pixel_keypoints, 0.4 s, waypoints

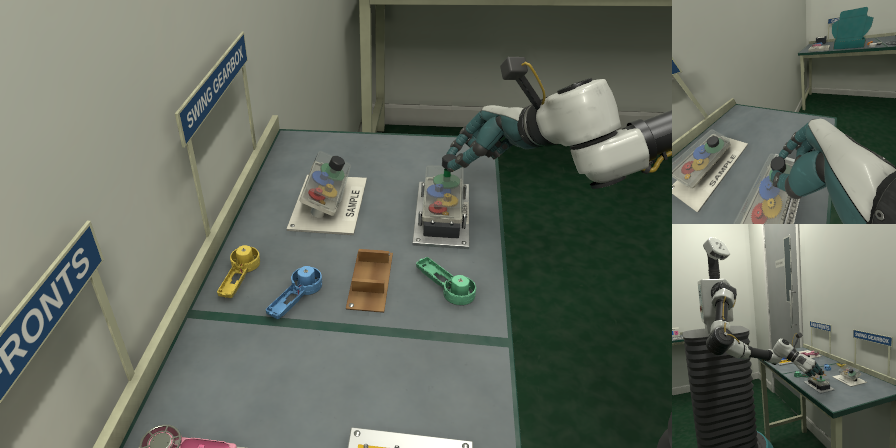R 185 -104 961, -66 57 49, 8 -60 80, 10, tips 15 28 124, 16 63 125, 7 44 65, -10 42 57, -22 41 52. Base. Camera 585, -5 -80 -60

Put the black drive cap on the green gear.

R677324500616406505616396496t501507499i501494498m500500500r500500500l500500500 B500500500
